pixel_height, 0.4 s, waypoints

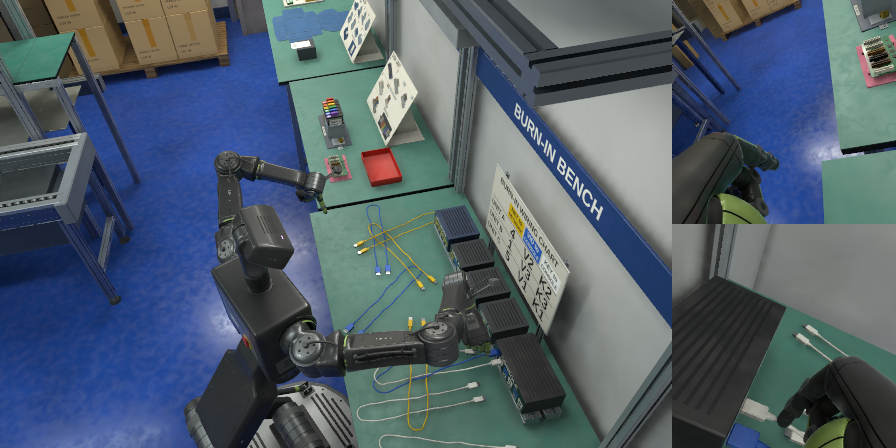R 334 1387 842, 27 96 1, 12 -2 -99, 13, tips 11 28 123, 15 69 126, 7 44 65, -10 41 57, -22 41 52. L -180 1296 1426, 14 99 10, 56 1 -83, 72, tips 15 12 123, 15 -106 124, 6 -43 75, -10 -40 66, -21 -39 59. Base. Camera 1498, -6 70 71, 100 8 0

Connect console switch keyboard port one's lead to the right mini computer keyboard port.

R461337084501524514501t503499502i500499500m499499508r500499506l500499506 L315201201500500499501t500500500i500500500m500500500r500500500l500500500 B500500500
